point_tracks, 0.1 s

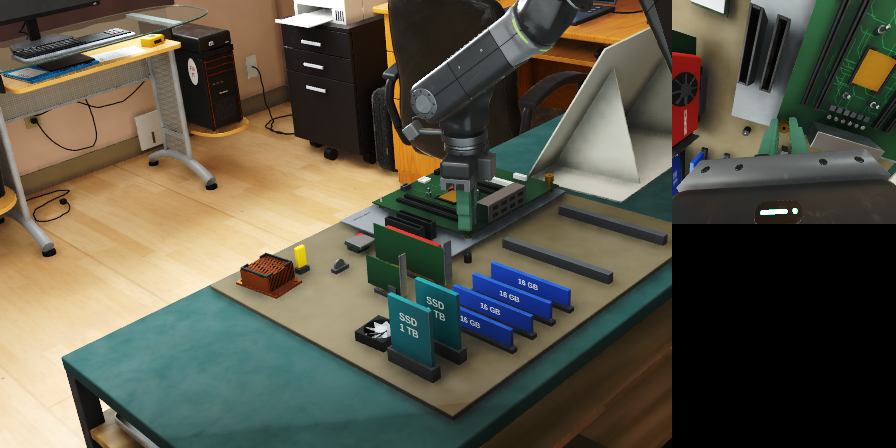R 210 -7 1416, 10 90 43, 41 -43 81, 14. Base. Camera 670, -10 -90 -43
0: (463.9, 148.6, 1.365)
1: (463.3, 223.3, 1.403)
2: (469.4, 214.3, 1.430)
base: (0.000, 0.000, 0.000)

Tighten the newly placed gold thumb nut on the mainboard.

0: (464.2, 148.5, 1.364)
1: (462.4, 220.8, 1.410)
2: (471.0, 216.5, 1.421)
